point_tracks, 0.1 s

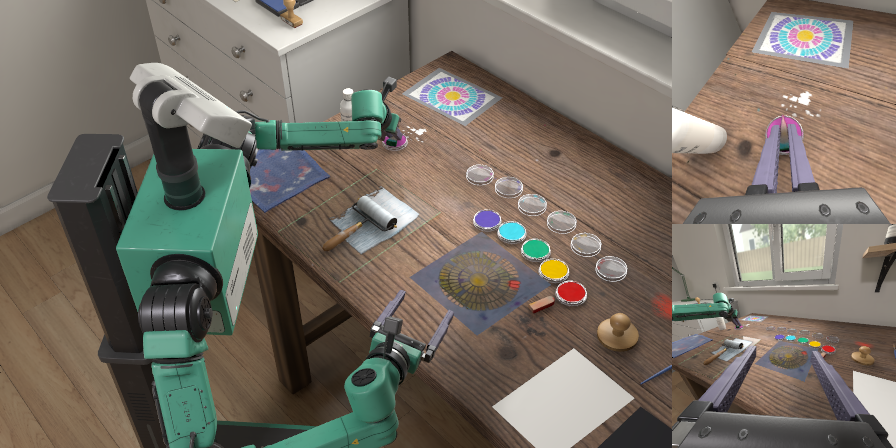R 152 145 1615, 44 -52 74, 89 36 -28, 80. L 140 -214 2233, 32 17 93, 90 24 -35, 11. Camera 1438, -8 -72 -69
0: (395.8, 349.4, 1.526)
1: (396.7, 295.8, 1.629)
2: (449.6, 318.0, 1.601)
10: (379.6, 119.8, 2.121)
11: (399.3, 135.0, 2.227)
12: (387.3, 132.3, 2.238)

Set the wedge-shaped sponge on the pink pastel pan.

0: (395.9, 349.4, 1.526)
1: (396.7, 295.8, 1.629)
2: (449.6, 318.0, 1.601)
10: (379.7, 120.4, 2.122)
11: (399.3, 135.6, 2.229)
12: (387.5, 132.9, 2.239)
